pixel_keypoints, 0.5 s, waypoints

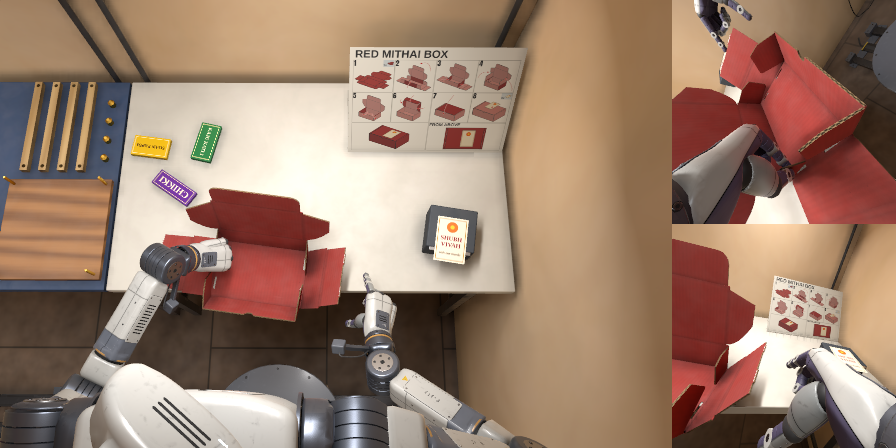R 52 178 1293, -34 -10 93, 36 -93 3, 72, tips 15 -12 123, 16 105 124, 6 44 74, -10 40 66, -22 39 59. L -297 77 1375, -17 -15 97, -98 -7 -18, 0, tips 16 -41 124, 17 -52 125, 7 -45 63, -10 -43 56, -22 -42 51. Base. Camera 2188, 0 -29 -96

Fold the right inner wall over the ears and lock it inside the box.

R542630500514641500529582500t500500500i500500500m500500500r500500500l500500500 L383564513377552511385553512t505462477i509538474m500500500r500500500l500500500 B500500500
